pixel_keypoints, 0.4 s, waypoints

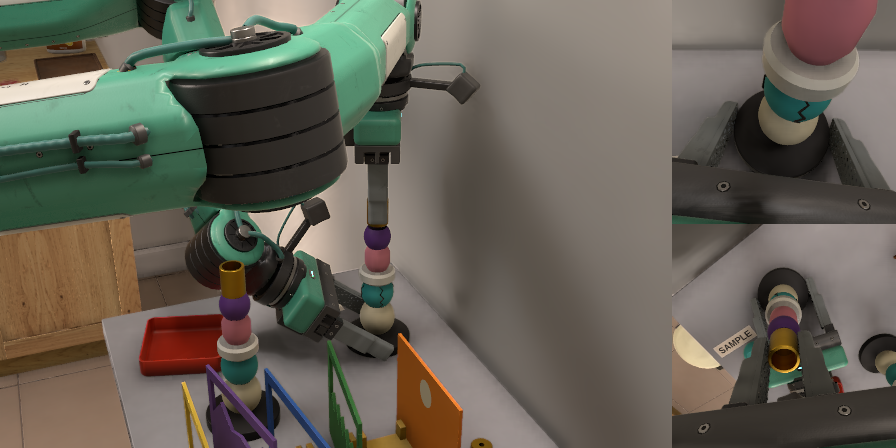R 47 -19 982, 2 90 43, -6 43 -90, 24. L 47 126 1053, 82 46 33, 11 43 -89, 76. Camera 590, -2 -90 -44

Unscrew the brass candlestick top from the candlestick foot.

R542312497533463484548470512 L454590500544685504533627496
